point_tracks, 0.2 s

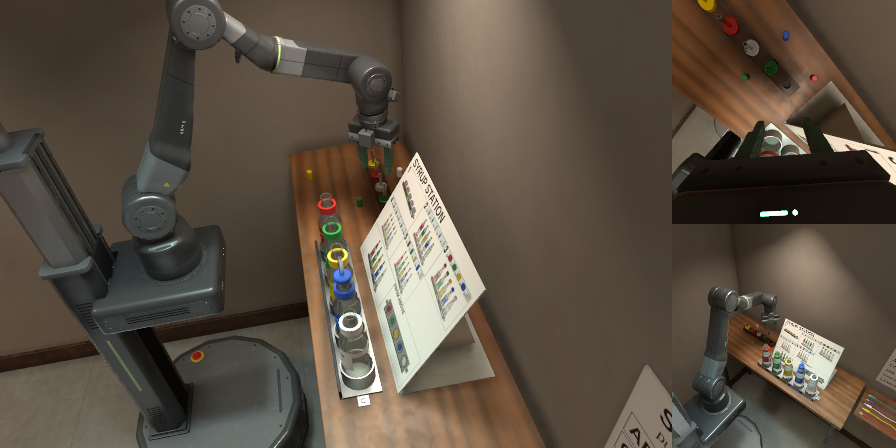R 98 -140 1214, 11 76 64, 84 27 -46, 54. Base. Camera 892, -11 -75 -65
0: (372.4, 120.7, 1.136)
1: (362.1, 161.5, 1.231)
2: (389.1, 168.3, 1.197)
base: (0.000, 0.000, 0.000)

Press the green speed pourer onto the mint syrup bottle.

0: (376.2, 119.8, 1.186)
1: (366.1, 158.9, 1.281)
2: (392.3, 165.3, 1.246)
